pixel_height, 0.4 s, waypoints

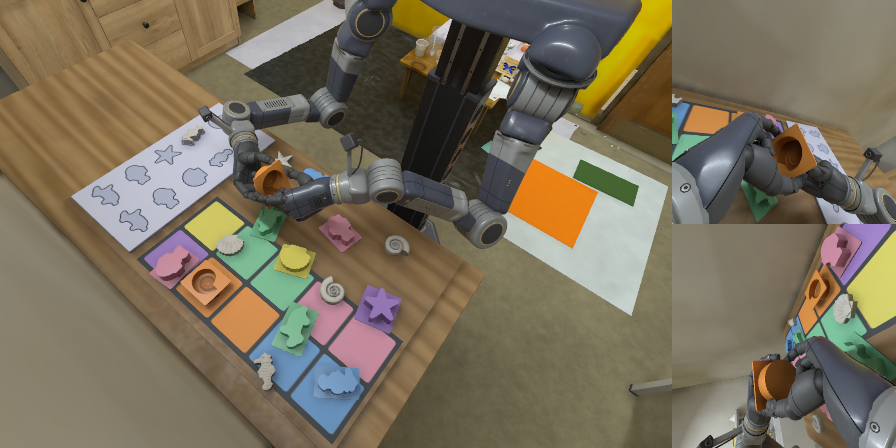R -108 603 484, 72 -37 -59, -34 54 -77, 39, tips 15 10 125, 16 84 125, 7 45 63, -11 42 56, -22 42 51. L -97 600 473, -72 37 58, 62 -3 78, 42, tips 15 -8 125, 15 -85 126, 6 -44 70, -10 -40 62, -21 -39 56. Base. Camera 783, 5 84 53, 100 -6 0

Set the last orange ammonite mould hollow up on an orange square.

R268181181500500500505t500496500i500504500m500500500r500500500l501499501 L272184185500500500484t501485499i501514499m500500496r500500496l500500497
